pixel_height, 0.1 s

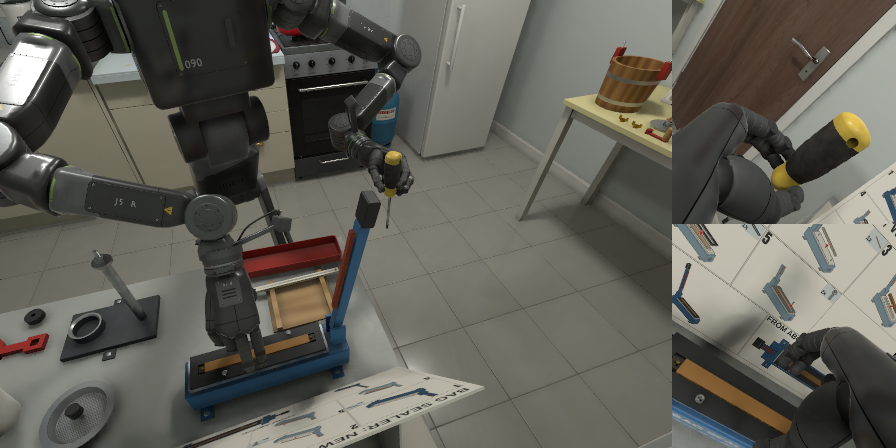R -148 532 292, 0 100 0, 30 0 -96, 73, tips 15 2 125, 24 90 125, 6 90 126, -10 40 66, -21 39 59. L 109 423 575, -4 20 -98, -100 0 4, 20, tips 14 -29 124, 24 -64 125, 6 -65 125, -10 -43 56, -22 -42 51. Base. Camera 659, -1 68 74, 100 1 0

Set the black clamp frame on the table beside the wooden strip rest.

R253339123500500500499t500500500i500500500m500500500r500500500l500500500 L389186237500500500485t501483495i499507498m500508497r500500500l501500500
